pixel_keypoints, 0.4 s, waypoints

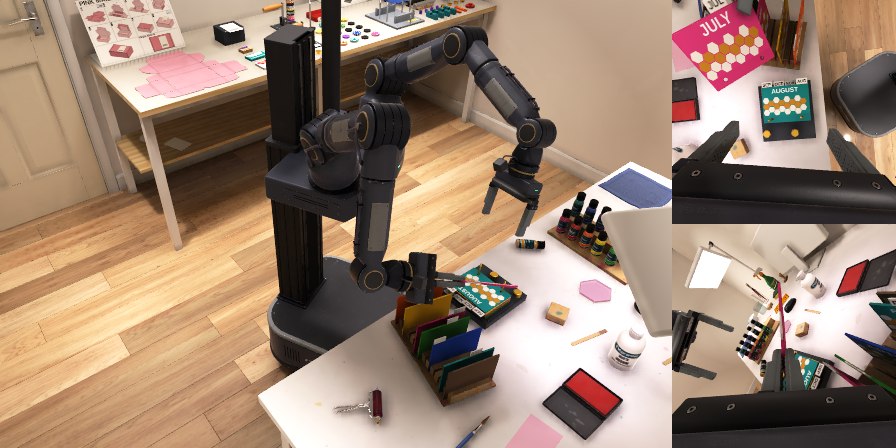R 280 131 1213, 95 11 31, -9 99 -6, 3. L 411 -9 1308, -22 89 40, -45 -45 77, 110. Base. Camera 1826, 0 -77 -64

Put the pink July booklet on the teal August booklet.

R575549597622555571621564577 L682426500647476500684511500 B500500500
